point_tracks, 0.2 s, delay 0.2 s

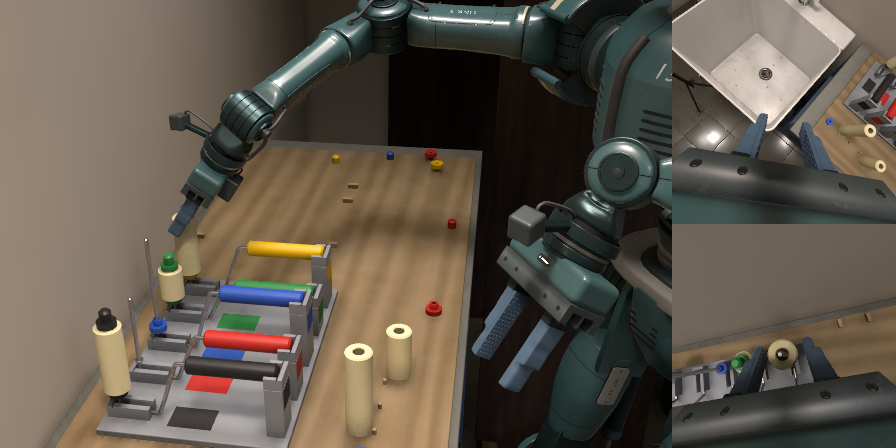R -237 -8 1403, -52 70 48, 17 -47 87, 50. L 156 130 855, -49 84 24, -34 -44 83, 44. Base. Camera 807, -2 -88 -48
0: (217.7, 160.9, 1.345)
1: (175.0, 228.4, 1.372)
2: (189.5, 207.7, 1.433)
10: (569.3, 255.0, 0.826)
11: (483.2, 341.6, 0.881)
12: (516.5, 379.6, 0.828)
base: (0.000, 0.000, 0.000)

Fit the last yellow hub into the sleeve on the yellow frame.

0: (216.0, 144.6, 1.332)
1: (173.1, 213.2, 1.360)
2: (187.8, 192.9, 1.421)
10: (569.1, 255.4, 0.826)
11: (483.0, 341.9, 0.882)
12: (516.3, 380.0, 0.828)
